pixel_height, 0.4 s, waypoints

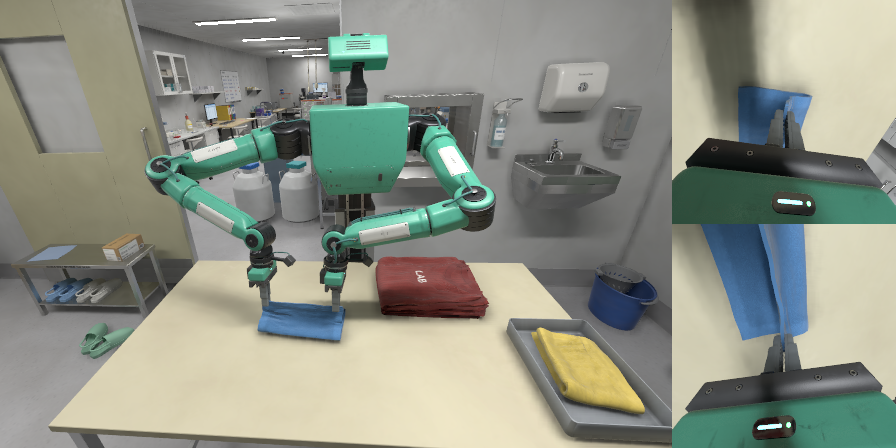R -235 597 750, -1 99 -15, -13 -15 -98, 4. L -21 598 718, -3 99 -16, -14 -16 -98, 4. Base. Camera 679, -2 42 91, 100 4 0

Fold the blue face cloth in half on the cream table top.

R269300061494501501502 L337305059494500501502 B500500500
